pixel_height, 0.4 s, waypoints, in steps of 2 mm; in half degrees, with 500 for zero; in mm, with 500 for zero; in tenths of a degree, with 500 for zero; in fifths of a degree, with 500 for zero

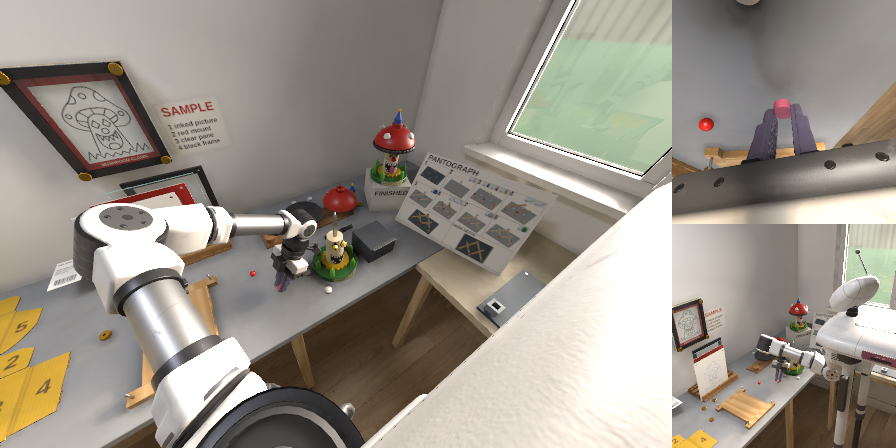R -172 613 384, -35 89 -29, 70 4 -71, 17. Base. Head -31 43. Camera 1415, 0 68 74, 100 0 0

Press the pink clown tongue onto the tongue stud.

R288292410530481495483 B500500500 E500500
